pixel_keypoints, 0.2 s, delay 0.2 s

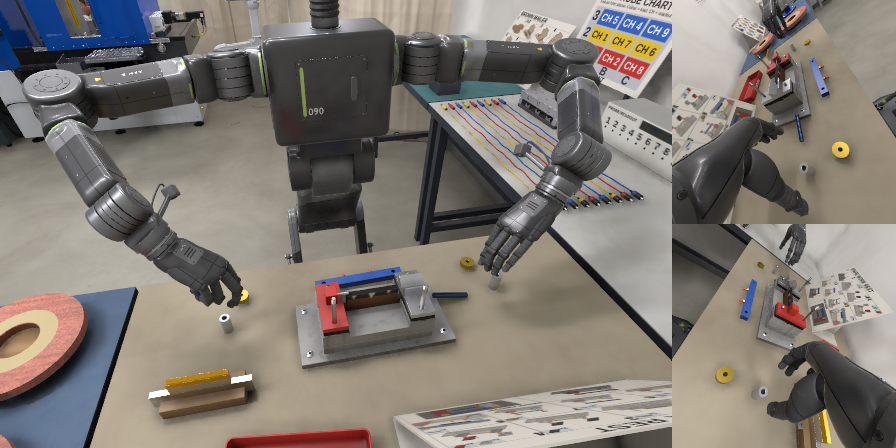R -224 135 687, 3 79 62, 98 9 -16, 50, tips 15 14 126, 24 81 127, 6 77 126, -10 38 75, -21 38 63. L 348 57 755, 2 78 62, 87 -33 38, 96, tips 15 12 123, 21 -106 124, 4 -107 125, -12 -107 122, -28 -103 103. Base. Camera 638, -3 -77 -63

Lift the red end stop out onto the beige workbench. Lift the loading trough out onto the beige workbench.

R364534500352600505409611494t500474497i497524497m497529499r497562548l490565540 L684469500t500500500i500500500m500500500r500500500l500500500
